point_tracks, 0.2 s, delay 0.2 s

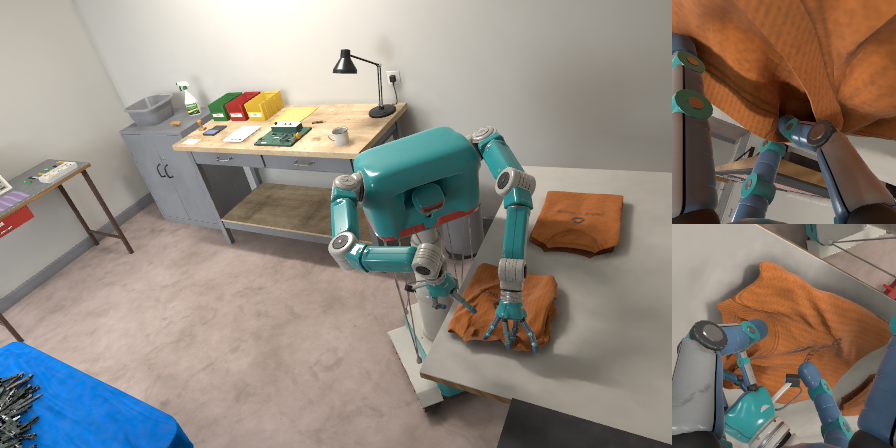R 337 225 1449, 43 60 67, 63 -74 26, 37, tips 0 -25 124, 96 0 108, 0 25 123, -93 0 111. L 507 347 1409, -1 100 5, 73 -3 68, 0, tips 0 2 123, 80 0 120, 0 -3 127, -75 0 122. Base. Camera 2000, -23 -81 -54
0: (435.8, 277.0, 1.368)
1: (442.0, 305.5, 1.442)
2: (452.8, 290.7, 1.456)
3: (0.000, -0.025, 0.124)
4: (0.096, 0.000, 0.108)
5: (0.000, 0.025, 0.123)
6: (-0.093, 0.000, 0.111)
10: (510.3, 301.5, 1.403)
11: (510.8, 341.6, 1.416)
12: (507.4, 342.9, 1.403)
13: (0.000, 0.002, 0.123)
14: (0.080, 0.000, 0.120)
15: (0.000, -0.003, 0.127)
16: (-0.075, 0.000, 0.122)
base: (0.000, 0.000, 0.000)

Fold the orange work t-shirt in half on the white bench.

0: (435.9, 277.0, 1.368)
1: (442.1, 305.5, 1.441)
2: (452.9, 290.7, 1.456)
3: (0.000, -0.026, 0.124)
4: (0.096, 0.000, 0.109)
5: (0.000, 0.026, 0.123)
6: (-0.096, 0.000, 0.108)
10: (510.4, 303.1, 1.403)
11: (510.9, 343.2, 1.416)
12: (507.5, 344.6, 1.403)
13: (0.000, 0.002, 0.117)
14: (0.092, 0.000, 0.112)
15: (0.000, 0.010, 0.113)
16: (-0.087, 0.000, 0.116)
